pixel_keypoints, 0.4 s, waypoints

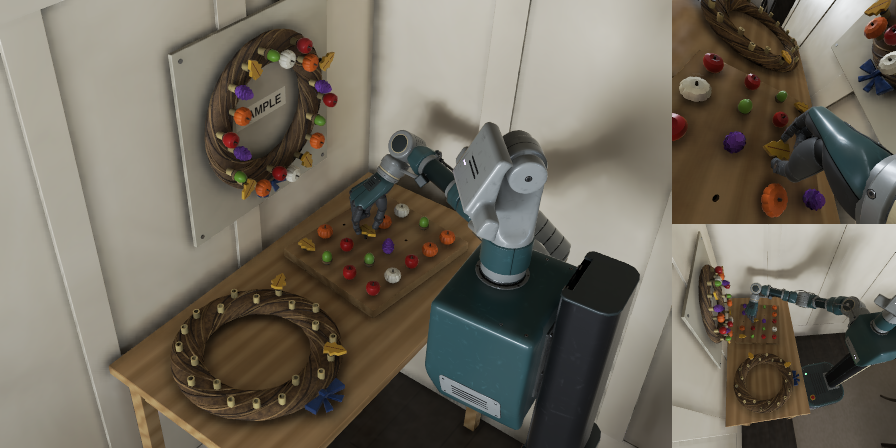R 76 8 1998, -4 79 61, -89 25 -38, 18, tips 15 24 125, 15 69 126, 7 44 66, -10 41 59, -22 40 54. Base. Camera 1317, 0 -78 -62

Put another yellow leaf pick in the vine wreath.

R523419470524480469515482473t500507499i501494499m500500501r500500500l501499500 B500500500
